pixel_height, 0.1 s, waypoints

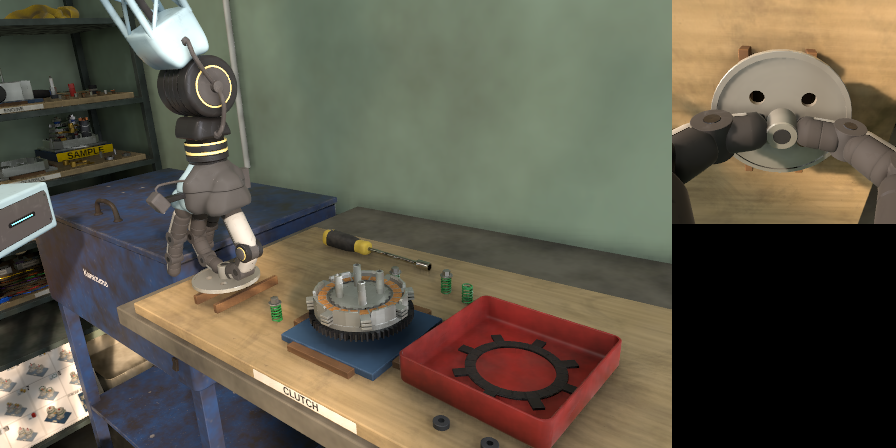R -193 314 726, -1 100 0, -75 0 66, 16, tips 0 -22 157, 30 98 175, 0 17 160, -30 101 174. Camera 371, -2 32 95, 100 7 0

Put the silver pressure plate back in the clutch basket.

R227265070500500500486t500507497i500500500m500490494r500496502
